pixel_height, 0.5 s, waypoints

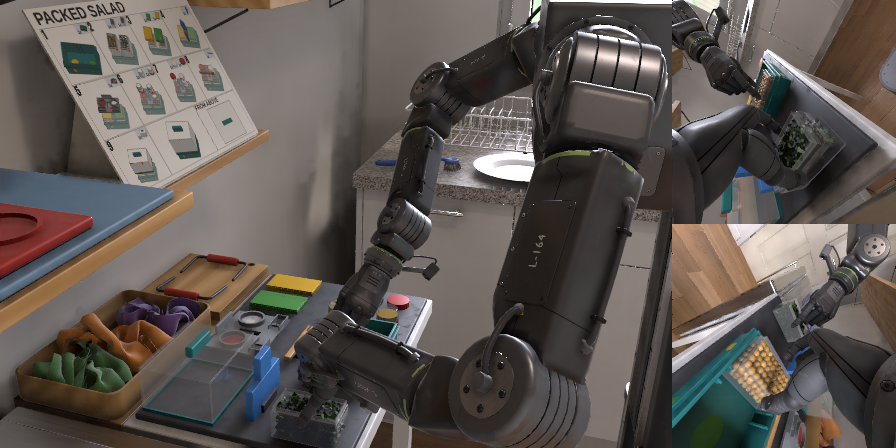R 27 607 1043, -40 91 11, -29 -1 -96, 40, tips 13 3 105, 12 74 105, 6 38 53, -9 35 47, -18 35 43. L -30 627 876, -40 91 14, -33 0 -94, 37, tips 13 -4 105, 13 -70 105, 5 -37 63, -9 -33 55, -18 -33 50. Base. Camera 684, 0 37 93, 100 -1 0

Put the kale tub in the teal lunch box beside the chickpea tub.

R321300098500501500504t500498500i500503500m500499509r500499506l501498506 L311405057500500500483t501474497i502524496m500500494r500500496l501500496
